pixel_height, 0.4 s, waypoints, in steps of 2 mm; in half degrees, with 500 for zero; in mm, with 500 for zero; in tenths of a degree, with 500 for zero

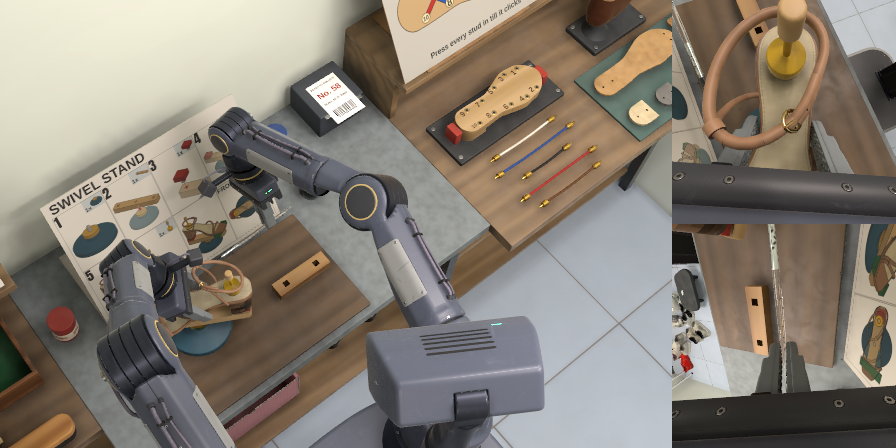R -67 1662 910, 27 91 -30, -60 41 69, 4. L -183 1664 735, 49 87 10, 20 0 -98, 53. Base. Camera 2590, 4 88 48, 100 -4 0

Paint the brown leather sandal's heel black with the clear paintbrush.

R267218464500500500496 L201300463500500500480 B500500500
